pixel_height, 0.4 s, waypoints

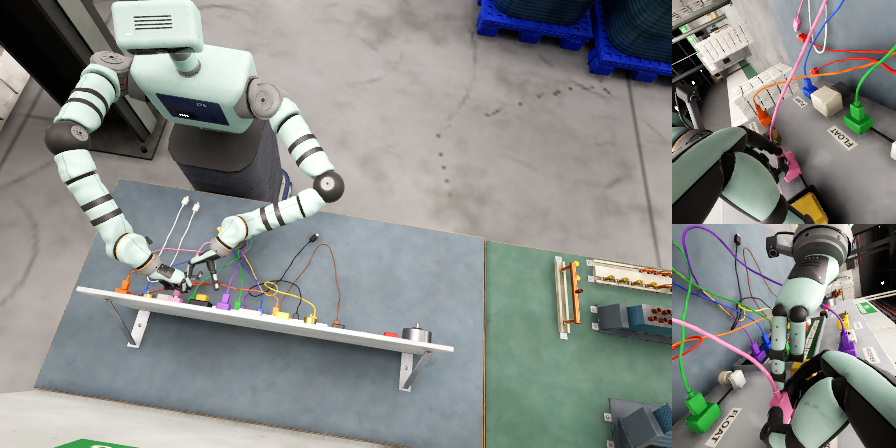R -387 1094 193, -4 88 -47, 99 -3 -14, 7, tips 16 25 91, 15 51 91, 6 38 53. L -331 1088 210, -8 34 -94, 100 1 -8, 60, tips 13 10 103, 14 -88 104, 5 -37 62. Base. Camera 1290, 6 93 35, 100 -6 0

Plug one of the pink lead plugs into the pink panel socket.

R177293195500500500493t501522487i505480486m500500500 L198291200500498499501t499500499i498499499m500500499 B500500500
